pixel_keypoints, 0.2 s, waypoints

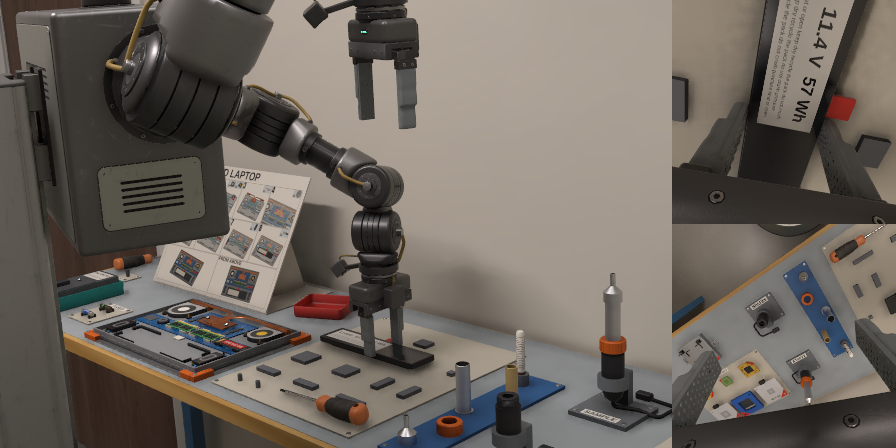R 64 -141 1313, 6 97 23, -39 -19 90, 110. L 85 214 1826, 7 97 23, 74 -21 64, 57. Base. Camera 1457, -6 -97 -23

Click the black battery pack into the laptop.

R544194500 L541554496558643494532659498 B500500500
